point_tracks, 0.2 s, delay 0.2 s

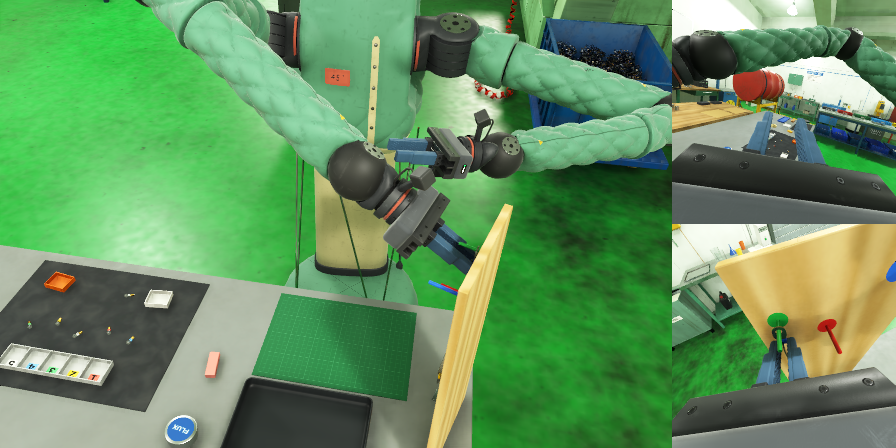R 193 54 833, 77 64 -1, -48 57 -67, 11. L 112 -132 1022, -95 -1 -30, -23 -60 76, 32. Camera 925, 0 -77 -64
0: (403.4, 208.1, 0.835)
1: (470.2, 253.9, 0.844)
2: (463.4, 266.7, 0.823)
10: (456.9, 152.3, 1.058)
11: (392.8, 142.1, 1.041)
12: (401.9, 156.6, 1.002)

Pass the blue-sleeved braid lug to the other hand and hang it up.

0: (403.9, 207.8, 0.835)
1: (472.9, 248.9, 0.853)
2: (460.7, 272.2, 0.815)
10: (457.0, 152.4, 1.057)
11: (392.9, 142.1, 1.041)
12: (402.0, 156.6, 1.002)
